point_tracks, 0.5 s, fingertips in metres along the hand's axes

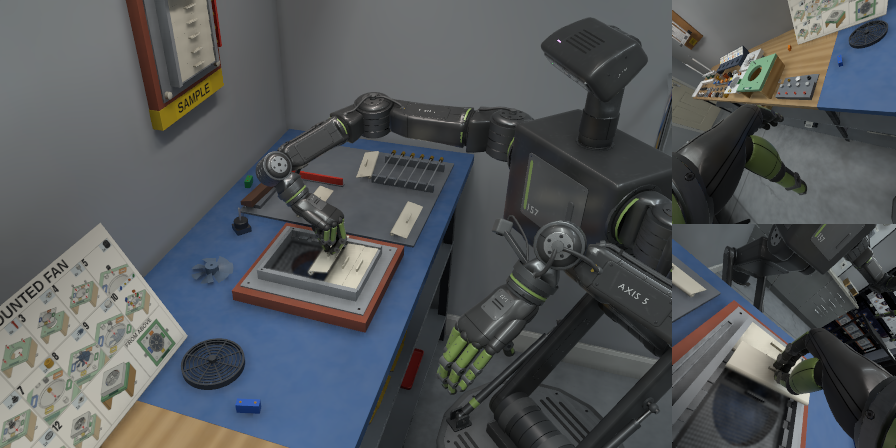R -12 52 1430, 11 88 47, 92 8 -37, 0, tips 15 38 124, 24 52 125, 6 53 124, -10 43 56, -22 42 51. L 212 208 947, 4 83 56, 91 -26 32, 96, tips 15 12 123, 21 -106 124, 4 -106 125, -13 -107 122, -28 -104 102. Base. Camera 1744, -3 -83 -56
0: (323.5, 198.9, 1.374)
1: (325.8, 245.6, 1.434)
2: (333.9, 246.4, 1.427)
3 thumb: (0.015, 0.038, 0.124)
4 index: (0.024, 0.052, 0.125)
5 middle: (0.006, 0.053, 0.124)
6 ring: (-0.010, 0.043, 0.056)
7 little: (-0.022, 0.042, 0.051)
10: (483.6, 301.0, 0.879)
11: (507.6, 349.0, 0.965)
12: (442.9, 374.0, 0.928)
13 thumb: (0.015, 0.012, 0.123)
14 index: (0.021, -0.106, 0.124)
15 middle: (0.004, -0.106, 0.125)
16 ring: (-0.013, -0.107, 0.122)
17 little: (-0.028, -0.104, 0.102)
base: (0.000, 0.000, 0.000)

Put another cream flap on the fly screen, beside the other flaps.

0: (323.6, 199.2, 1.376)
1: (325.7, 245.8, 1.437)
2: (333.8, 246.7, 1.429)
3 thumb: (0.017, 0.051, 0.119)
4 index: (0.022, 0.045, 0.123)
5 middle: (0.006, 0.047, 0.121)
7 little: (-0.021, 0.042, 0.051)
10: (483.7, 300.9, 0.879)
11: (507.7, 348.8, 0.965)
12: (442.9, 373.9, 0.928)
